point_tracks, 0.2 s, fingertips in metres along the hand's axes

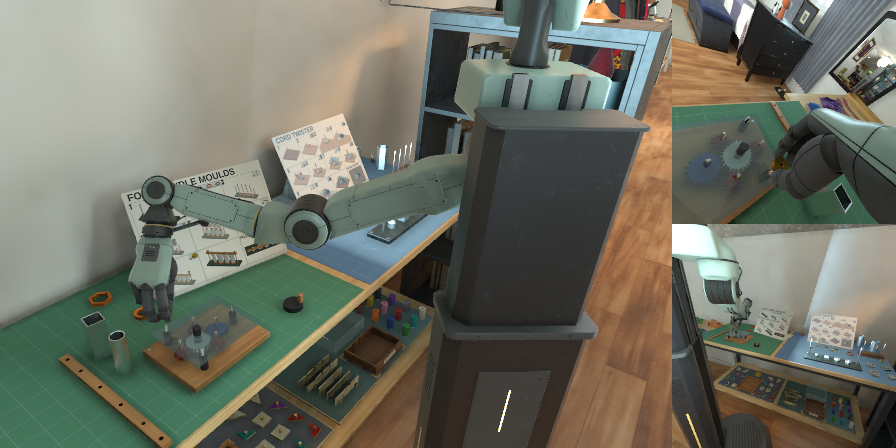R -384 193 1108, -3 88 48, -4 48 -88, 16, tips 20 39 148, 31 75 150, 7 73 149, -13 51 67. Base. Camera 821, 3 -88 -47
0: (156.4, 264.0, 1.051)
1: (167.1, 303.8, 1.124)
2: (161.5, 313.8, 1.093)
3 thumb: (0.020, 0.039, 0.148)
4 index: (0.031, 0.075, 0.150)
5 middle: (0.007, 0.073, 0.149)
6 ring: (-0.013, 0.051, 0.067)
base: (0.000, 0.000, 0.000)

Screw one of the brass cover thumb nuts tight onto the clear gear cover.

0: (155.4, 268.4, 1.052)
1: (164.6, 309.9, 1.119)
2: (161.4, 315.9, 1.100)
3 thumb: (0.023, 0.068, 0.137)
4 index: (0.028, 0.056, 0.143)
5 middle: (0.007, 0.061, 0.143)
